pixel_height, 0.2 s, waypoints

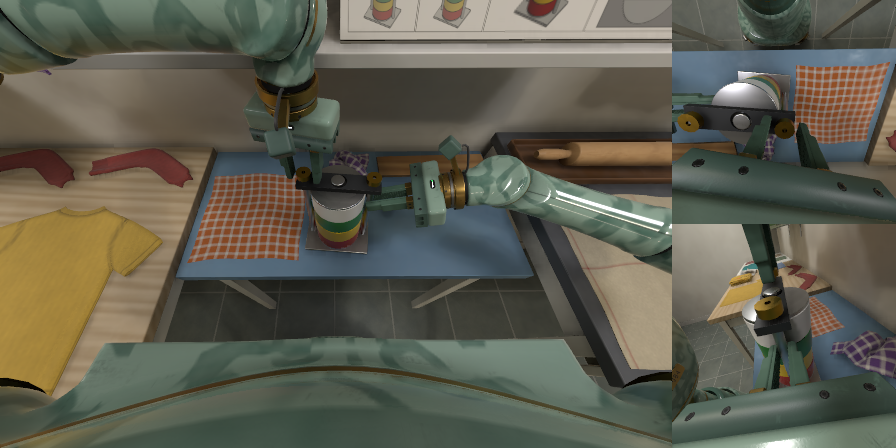R 71 357 248, -94 34 7, 8 0 100, 13. L -54 288 257, 0 100 -1, -97 0 23, 36. Base. Camera 505, 0 88 48, 100 0 0

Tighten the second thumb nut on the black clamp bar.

R372200147501499499496 L303172216500411500500 B500500500
